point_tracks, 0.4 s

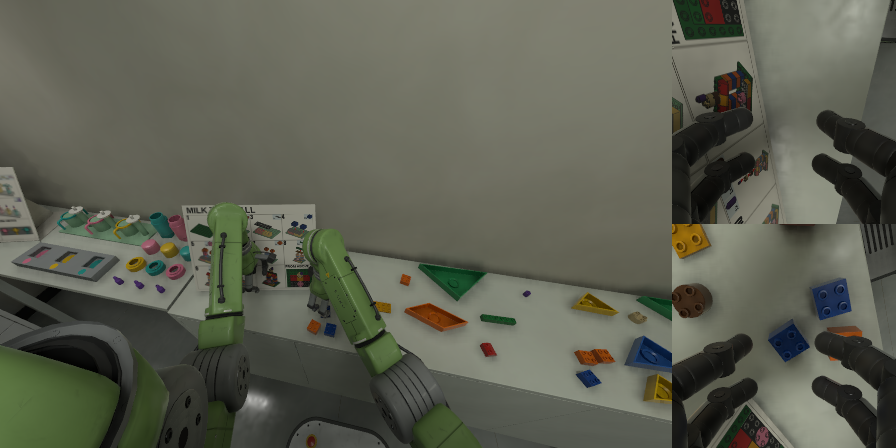R -27 231 685, 0 72 70, -50 60 -62, 43, tips 18 -29 146, 18 30 146, -18 29 146, -18 -29 146. L -248 171 696, 0 72 70, -15 69 -71, 44, tips 18 30 146, 18 -30 146, -18 -30 146, -18 30 146. Base. Camera 722, 0 -72 -70
0: (324.8, 277.8, 0.602)
1: (331.5, 291.5, 0.705)
2: (320.6, 308.5, 0.666)
3: (0.018, -0.029, 0.146)
4: (0.018, 0.030, 0.146)
5: (-0.018, 0.029, 0.146)
6: (-0.018, -0.029, 0.146)
10: (242.7, 254.4, 0.612)
11: (249.4, 288.1, 0.674)
12: (257.9, 270.0, 0.719)
13: (0.018, 0.030, 0.146)
14: (0.018, -0.030, 0.146)
15: (-0.018, -0.030, 0.146)
16: (-0.018, 0.030, 0.146)
base: (0.000, 0.000, 0.000)

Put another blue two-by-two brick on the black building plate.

0: (320.3, 276.0, 0.622)
1: (330.3, 292.2, 0.718)
2: (313.3, 303.0, 0.692)
3: (0.018, -0.030, 0.146)
4: (0.018, 0.029, 0.146)
5: (-0.018, 0.028, 0.146)
6: (-0.018, -0.028, 0.146)
10: (242.6, 254.4, 0.613)
11: (249.4, 288.0, 0.674)
12: (257.8, 270.0, 0.719)
